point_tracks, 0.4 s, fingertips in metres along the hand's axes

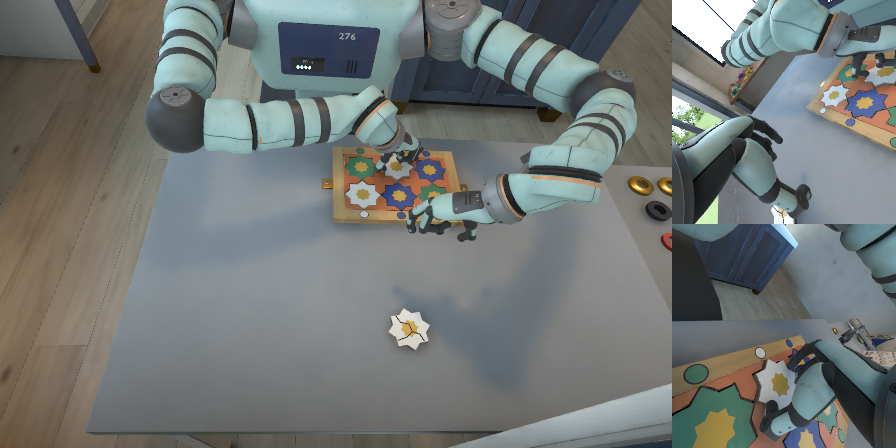R 125 -118 817, -7 55 83, 91 -30 28, 32, tips 13 9 92, 13 70 92, 6 38 53. L 156 15 609, -7 56 83, 98 17 -3, 43, tips 13 -1 99, 13 -77 100, 5 -36 62. Base. Camera 1482, 7 -56 -83
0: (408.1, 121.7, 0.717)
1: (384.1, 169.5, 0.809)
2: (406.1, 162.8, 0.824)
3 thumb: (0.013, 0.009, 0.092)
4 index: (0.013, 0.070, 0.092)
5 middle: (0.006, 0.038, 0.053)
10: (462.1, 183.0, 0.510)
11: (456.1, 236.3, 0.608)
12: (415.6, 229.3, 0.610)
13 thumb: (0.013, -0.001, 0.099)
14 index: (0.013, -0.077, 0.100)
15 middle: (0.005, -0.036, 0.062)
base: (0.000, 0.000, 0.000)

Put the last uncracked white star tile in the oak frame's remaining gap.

0: (408.4, 121.5, 0.717)
1: (383.9, 169.5, 0.809)
2: (406.8, 162.5, 0.824)
3 thumb: (0.015, 0.007, 0.094)
4 index: (0.013, 0.072, 0.095)
5 middle: (0.006, 0.038, 0.054)
10: (462.2, 182.9, 0.509)
11: (456.0, 236.2, 0.608)
12: (415.7, 229.2, 0.610)
13 thumb: (0.013, -0.002, 0.100)
15 middle: (0.005, -0.037, 0.062)
